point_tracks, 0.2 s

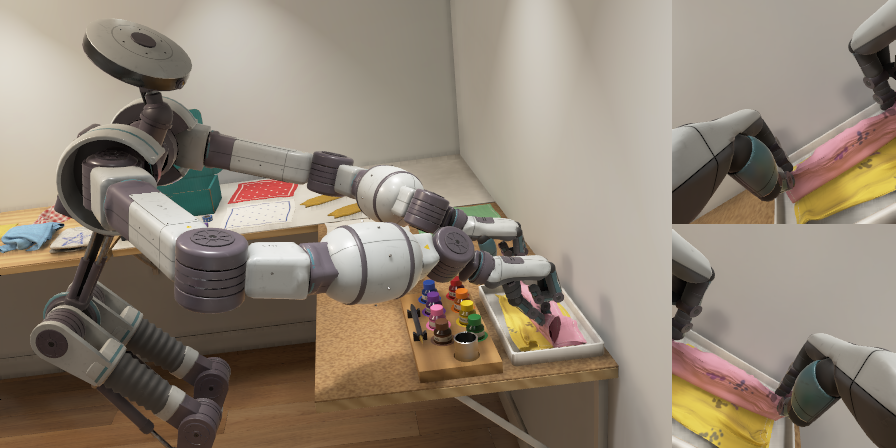R 417 173 1347, 50 80 32, 86 -48 -16, 0, tips 16 40 152, 27 55 152, 9 56 79. L 411 106 1540, 49 82 30, -87 47 16, 0, tips 22 -40 153, 28 -58 153, 9 -56 78. Base. Camera 759, -13 -93 -34
0: (521.0, 262.8, 1.309)
1: (541.7, 312.9, 1.349)
2: (551.0, 308.2, 1.345)
3: (0.016, 0.040, 0.152)
4: (0.027, 0.055, 0.152)
5: (0.009, 0.056, 0.079)
10: (494.6, 226.6, 1.504)
11: (513.1, 271.9, 1.542)
12: (521.2, 267.9, 1.538)
13: (0.022, -0.040, 0.153)
14: (0.028, -0.058, 0.153)
15: (0.009, -0.056, 0.078)
base: (0.000, 0.000, 0.000)

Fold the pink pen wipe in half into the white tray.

0: (519.4, 267.5, 1.312)
1: (535.8, 319.0, 1.353)
2: (545.3, 315.0, 1.350)
3: (0.023, 0.055, 0.148)
4: (0.029, 0.045, 0.148)
10: (493.2, 230.9, 1.507)
11: (508.2, 277.2, 1.546)
12: (516.5, 273.7, 1.543)
13: (0.023, -0.056, 0.148)
14: (0.029, -0.045, 0.147)
